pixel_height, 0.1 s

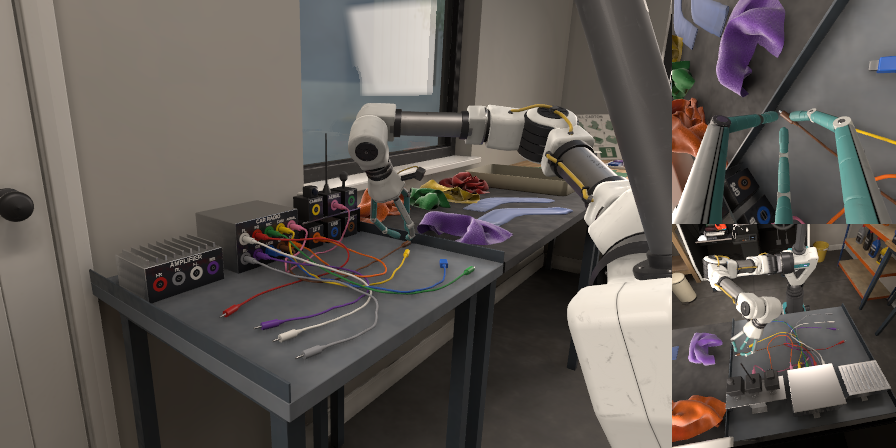R 168 318 1092, 35 81 46, -49 58 -65, 21, tips 0 -17 199, 15 9 200, -14 8 200. Base. Camera 357, 0 26 97, 100 0 0

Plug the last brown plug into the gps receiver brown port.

R405237023500498500500t500500500i499500500m501500500 B500500500
